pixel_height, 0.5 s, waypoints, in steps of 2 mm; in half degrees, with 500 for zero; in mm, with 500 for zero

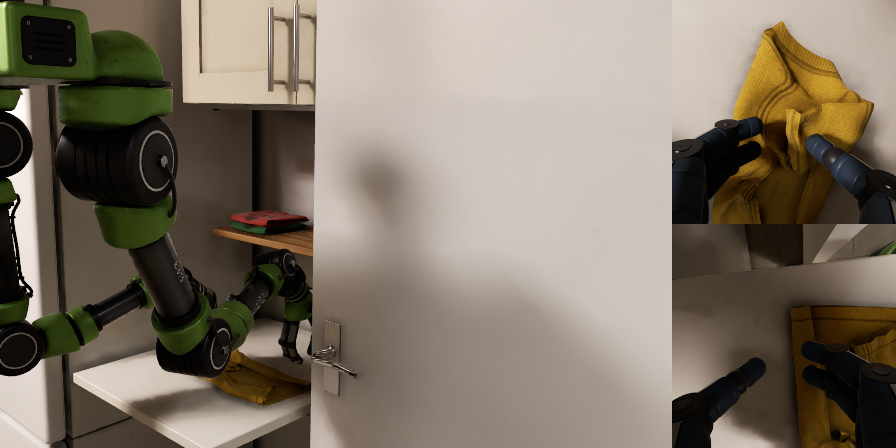R -64 556 1452, 6 100 6, -66 8 -74, 30, tips 0 -24 145, 12 23 147, -12 23 146. L -296 575 1510, 11 98 17, 52 -21 83, 37, tips 0 27 145, 12 -26 146, -12 -26 146. Camera 1492, 0 17 99, 100 -2 0

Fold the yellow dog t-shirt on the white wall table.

R301352468500503500506t500496500i500505500m500505500 L206345463500499500501t500500500i500499500m500499500
